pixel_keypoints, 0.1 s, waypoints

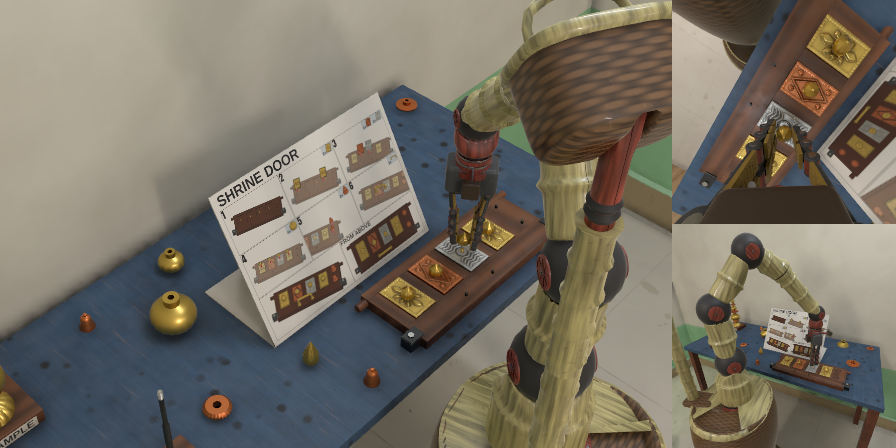R 242 20 1946, 0 73 68, -99 -9 9, 24. Base. Camera 1422, 1 -73 -69

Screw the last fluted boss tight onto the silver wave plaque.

R631451505634523505617521505 B500500500
